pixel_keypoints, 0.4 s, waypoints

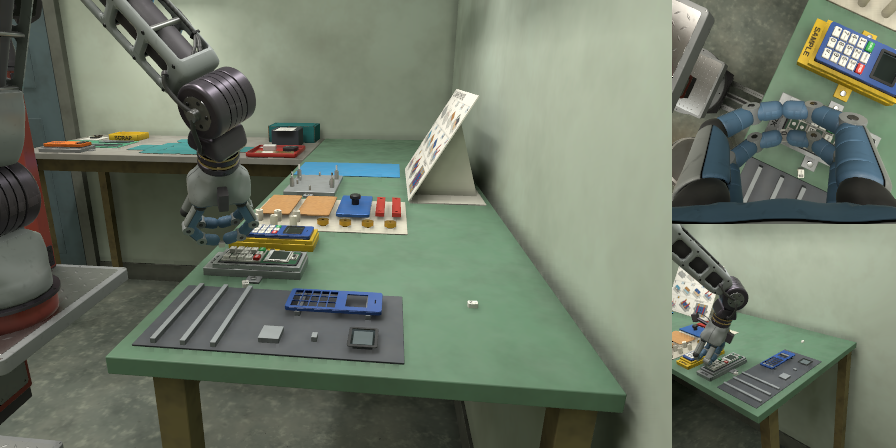R -194 18 799, -16 70 69, 94 -10 32, 0, tips 18 -8 130, 18 6 130, -18 10 131, -18 -10 131. Base. Camera 1141, 0 -95 -31

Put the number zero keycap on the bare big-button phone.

R377437514388516522400517511t500501500i500499499m500495498r500505498 B500500500
